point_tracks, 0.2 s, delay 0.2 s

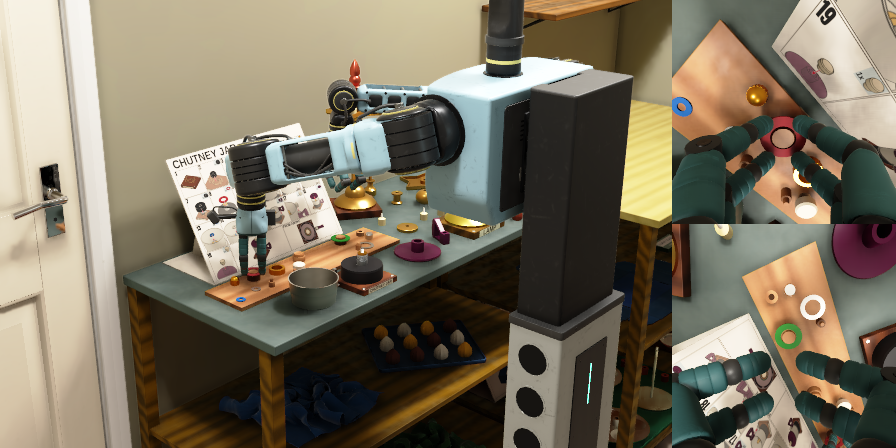R 15 -71 2274, 0 93 36, 41 33 -85, 17, tips 19 -17 109, 19 16 109, -19 16 109, -19 -16 109. L -174 87 2117, 0 93 36, -7 -36 93, 15, tips 19 15 131, 19 -17 131, -19 -16 131, -19 15 131. Base. Camera 887, -1 -93 -36
0: (341.6, 140.4, 2.231)
1: (338.4, 189.0, 2.290)
2: (345.0, 193.9, 2.259)
3: (0.019, -0.017, 0.109)
4: (0.019, 0.016, 0.109)
5: (-0.019, 0.016, 0.109)
6: (-0.019, -0.016, 0.109)
10: (250.6, 211.2, 2.073)
11: (252.4, 261.2, 2.133)
12: (252.3, 267.9, 2.100)
13: (0.019, 0.015, 0.131)
14: (0.019, -0.017, 0.131)
15: (-0.019, -0.016, 0.131)
16: (-0.019, 0.015, 0.131)
base: (0.000, 0.000, 0.000)

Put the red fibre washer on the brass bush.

0: (341.6, 140.4, 2.231)
1: (338.4, 189.0, 2.289)
2: (345.0, 193.8, 2.259)
3: (0.019, -0.016, 0.108)
10: (264.2, 189.9, 2.057)
11: (265.7, 242.2, 2.110)
12: (265.8, 246.0, 2.091)
13: (0.019, 0.008, 0.128)
14: (0.019, -0.007, 0.127)
15: (-0.019, -0.005, 0.127)
16: (-0.019, 0.005, 0.127)
